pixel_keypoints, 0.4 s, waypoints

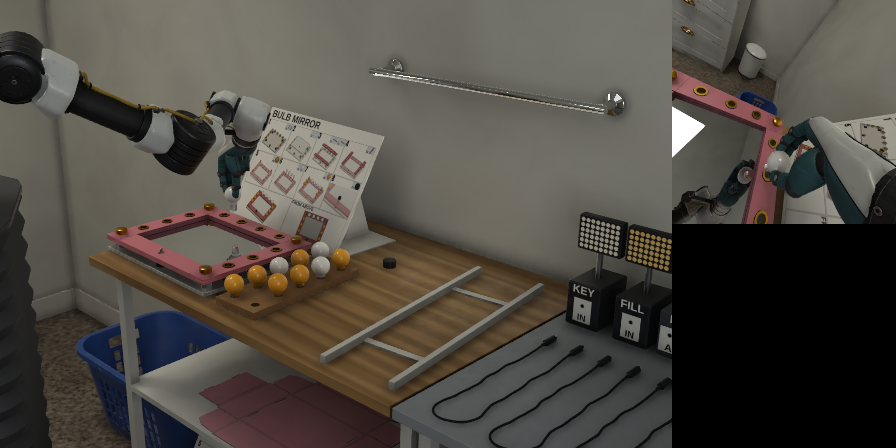R -246 -82 2174, 1 94 33, -47 -29 83, 27, tips 16 25 125, 23 66 125, 6 67 126, -10 42 56, -22 41 51. Base. Camera 779, -1 -94 -34

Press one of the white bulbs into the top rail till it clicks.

R393374499398449502393444497t504540483i498479492m500479490r500500500l500500500 B551511501
